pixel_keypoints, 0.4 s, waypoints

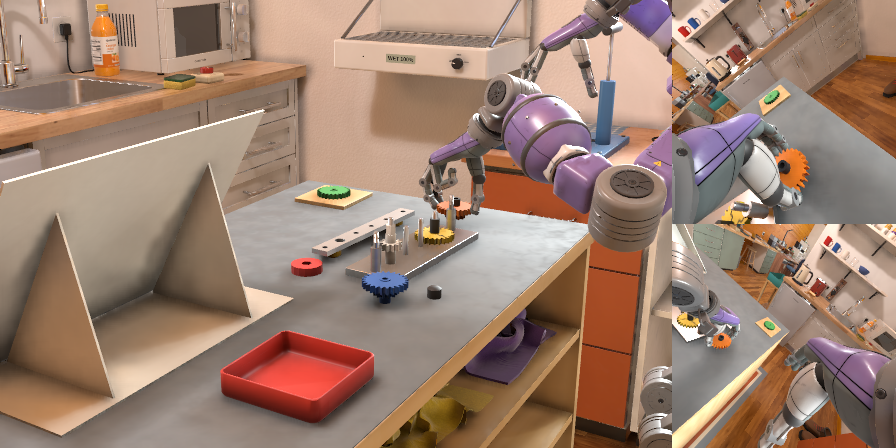R 404 -243 1623, 1 95 31, -94 -10 32, 96, tips 15 -12 123, 21 106 124, 4 106 125, -13 107 122. L 206 -36 1556, 1 95 31, 82 17 -54, 57, tips 15 -9 125, 24 -81 125, 6 -81 125, -10 -42 56. Base. Camera 489, -1 -95 -31

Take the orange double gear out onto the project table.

R725198500 L619378503633482505602474500t501485499i499507499m500506499r500500500 B500500500
